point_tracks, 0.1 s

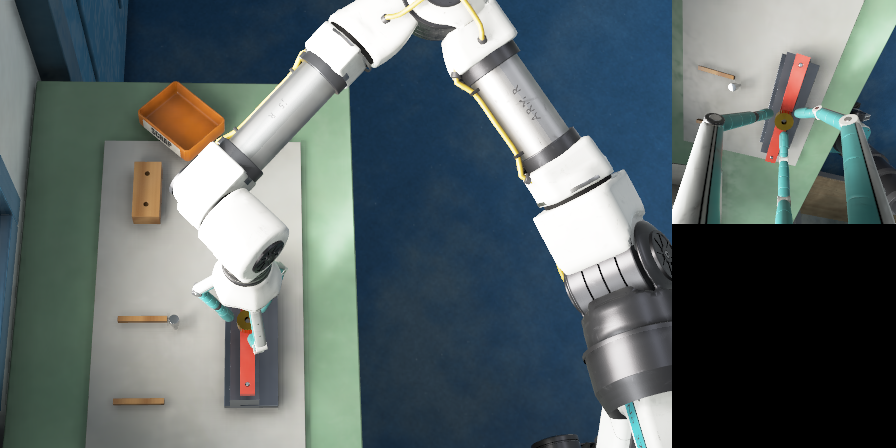R -120 130 1519, -7 40 91, 98 22 -3, 37, tips 0 -25 199, 22 13 200, -22 13 200. Base. Camera 1544, 7 -40 -91
0: (246.1, 288.0, 1.409)
1: (226.0, 314.2, 1.519)
2: (267.3, 323.6, 1.518)
3: (0.000, -0.025, 0.199)
4: (0.022, 0.013, 0.200)
5: (-0.022, 0.013, 0.200)
base: (0.000, 0.000, 0.000)

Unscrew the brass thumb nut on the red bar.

0: (245.7, 288.1, 1.409)
1: (232.7, 304.0, 1.526)
2: (260.2, 334.6, 1.511)
5: (-0.022, 0.012, 0.199)
base: (0.000, 0.000, 0.001)
